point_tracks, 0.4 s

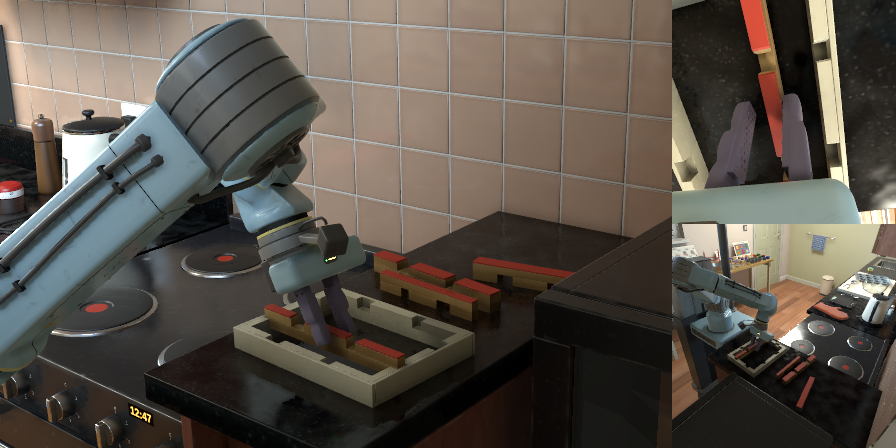R -11 114 1084, 36 93 -5, -71 24 -66, 24. Camera 1471, -4 -95 -31
0: (283.0, 225.3, 1.090)
1: (339.0, 324.7, 1.098)
2: (309.0, 337.7, 1.069)

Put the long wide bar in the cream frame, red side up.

0: (283.1, 184.5, 1.080)
1: (339.5, 285.1, 1.089)
2: (309.2, 297.1, 1.060)
